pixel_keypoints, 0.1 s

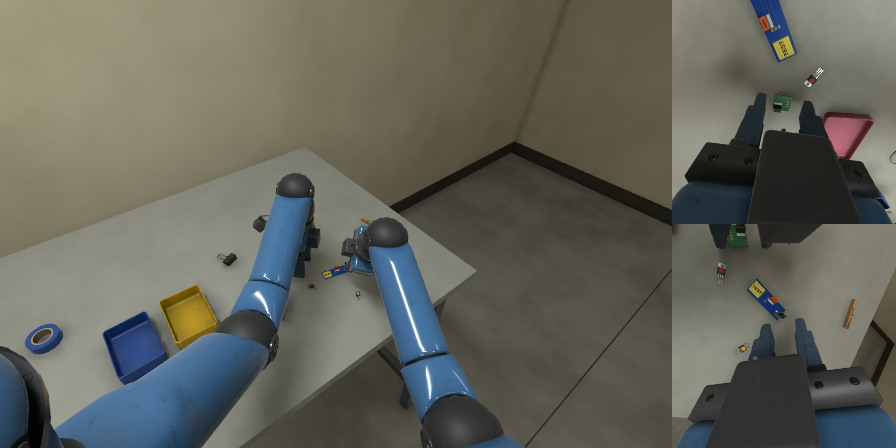R 39 82 862, -22 26 94, 17 -94 30, 29. L -83 100 899, 0 75 66, -19 65 -74, 44. Camera 711, 0 -75 -66

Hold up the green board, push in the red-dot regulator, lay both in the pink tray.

R531536500 L462505499462573500469545500
